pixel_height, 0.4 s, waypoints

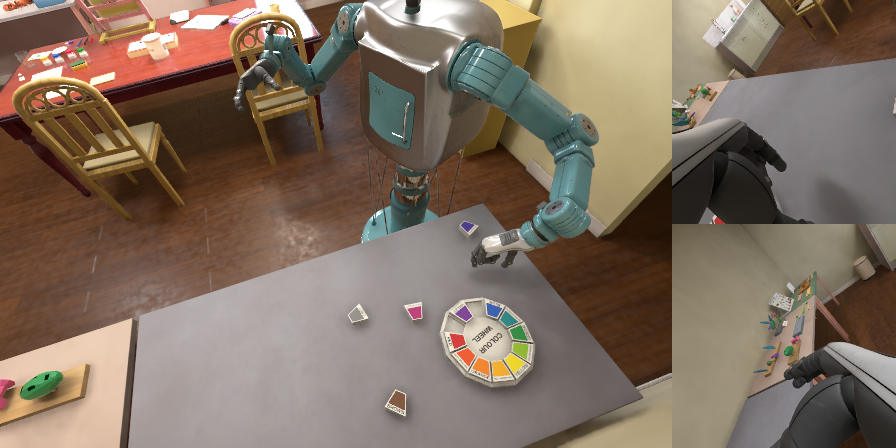R -272 460 825, 29 14 -95, -94 20 -27, 96, tips 15 -12 123, 21 106 124, 4 106 125. L 326 785 437, -1 100 -9, 100 0 -8, 40, tips 15 -9 124, 15 -84 125, 6 -44 74. Base. Camera 867, -9 79 61, 99 11 0

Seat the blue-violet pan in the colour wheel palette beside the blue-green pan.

R257095406 L477240081534538491501t500500500i500500500m500500500 B500500500
